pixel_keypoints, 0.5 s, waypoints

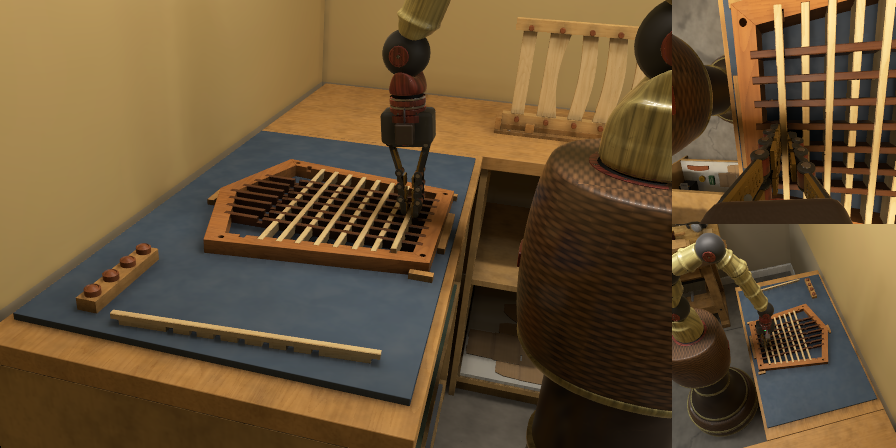R 140 -38 1224, 7 92 38, -96 -4 28, 9. Base. Camera 537, 4 -90 -42

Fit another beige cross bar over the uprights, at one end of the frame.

R579380497579473501568470499
